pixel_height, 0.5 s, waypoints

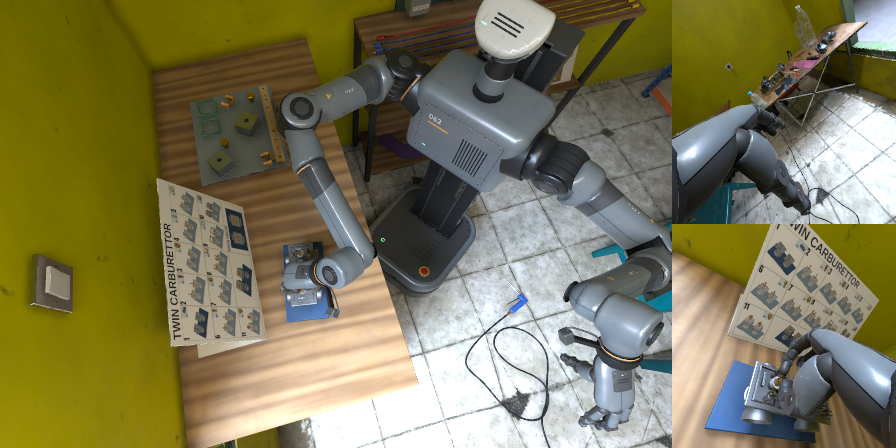R -121 945 215, -1 100 0, -99 -1 17, 0, tips 16 34 108, 25 55 109, 6 45 63, -14 43 56. L 461 826 -21, -1 100 0, -16 0 99, 96, tips 17 13 122, 29 -106 123, 6 -107 125, -18 -107 121. Base. Camera 1064, -3 92 39, 100 3 0

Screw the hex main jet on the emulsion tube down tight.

R299288119501369499503t501498500i501505500m500499506r500499506 L577388238500500500500 B500500500
